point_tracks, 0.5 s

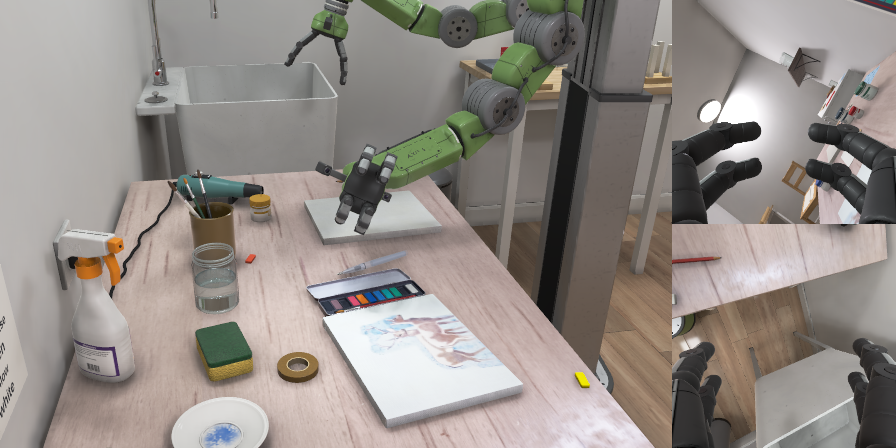R -50 -399 1682, -31 90 32, -95 -31 -4, 126, tips 18 -74 147, 18 74 147, -18 74 147, -18 -74 147. L 47 -51 1009, -2 11 -99, -39 91 11, 39, tips 18 27 131, 18 -27 131, -18 -28 131, -18 28 131. Base. Camera 592, 0 -91 -42
0: (329.9, 23.1, 1.644)
1: (342.3, 78.2, 1.685)
2: (288.8, 59.9, 1.679)
3: (0.018, -0.074, 0.147)
4: (0.018, 0.074, 0.147)
5: (-0.018, 0.074, 0.147)
6: (-0.018, -0.074, 0.147)
10: (363.2, 186.3, 1.128)
11: (357.6, 207.7, 1.012)
12: (372.5, 173.0, 1.005)
13: (0.018, 0.027, 0.131)
14: (0.018, -0.027, 0.131)
15: (-0.018, -0.028, 0.131)
16: (-0.018, 0.028, 0.131)
base: (0.000, 0.000, 0.000)

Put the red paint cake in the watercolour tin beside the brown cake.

0: (329.9, 23.0, 1.644)
1: (342.4, 78.2, 1.684)
2: (288.8, 59.9, 1.678)
10: (362.2, 176.8, 1.138)
11: (341.0, 169.2, 1.021)
12: (340.3, 135.0, 1.038)
